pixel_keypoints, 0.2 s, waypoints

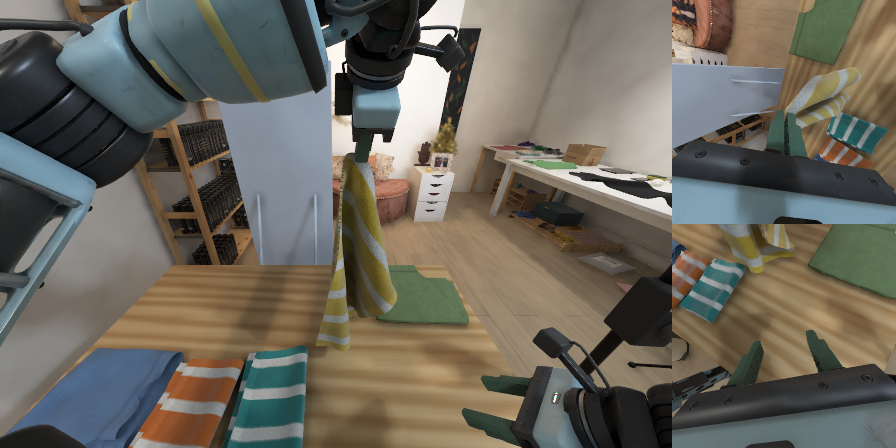R 226 271 345, -42 43 80, 77 -31 56, 61. L 42 -115 358, -2 44 90, 0 90 -44, 3. Base. Head 17 29. Camera 873, 0 -88 -48

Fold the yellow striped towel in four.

R745792502634792502655733501 L543262456529397465527377472 B500500500
